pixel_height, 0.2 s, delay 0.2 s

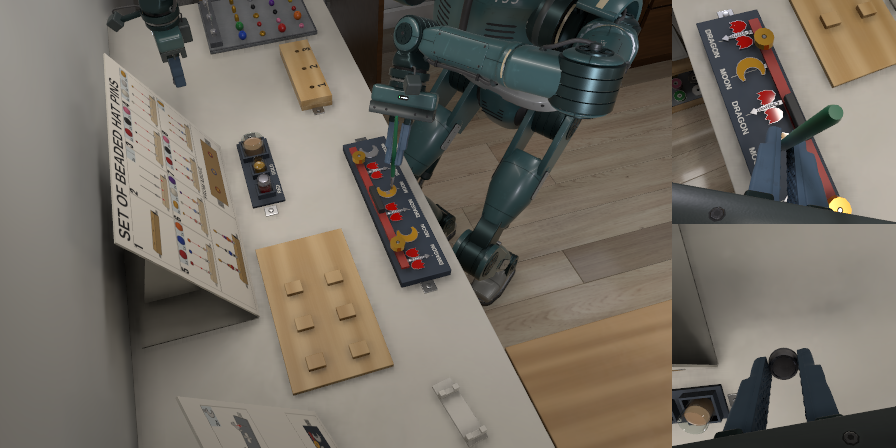R -341 724 975, -1 100 -1, -37 0 93, 24. L 81 740 746, -18 81 -56, -95 0 30, 7. Base. Camera 843, -2 78 63, 100 3 0

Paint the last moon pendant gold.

R177075118500500500494 L394156102499500501493 B500500500
